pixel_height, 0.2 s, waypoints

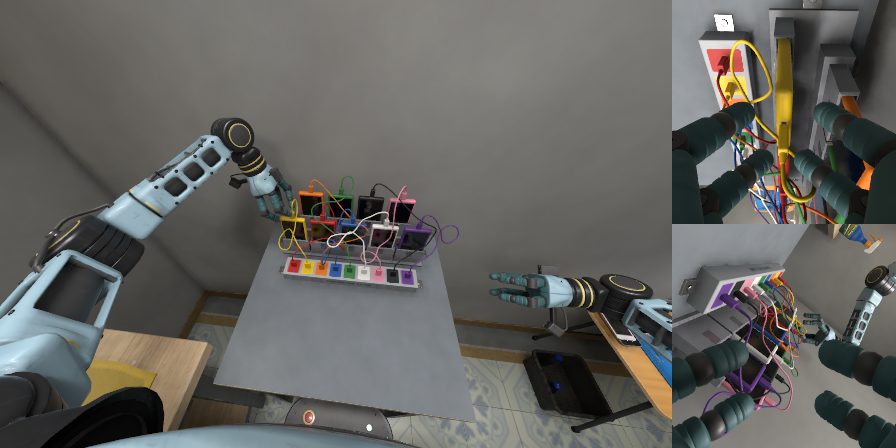R 353 475 236, -95 21 21, -29 -78 -55, 37, tips 19 -27 111, 19 27 111, -19 27 111, -19 -27 111. L -144 433 441, 32 95 -4, 12 0 99, 37, tips 19 26 131, 19 -26 131, -19 -15 131, -19 15 131. Base. Camera 623, 0 75 67, 100 0 0

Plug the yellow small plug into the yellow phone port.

R490285148500500500499t500500500i500501500m500500500r500500500 L284209190500500500499i500500500m500500500r500500500
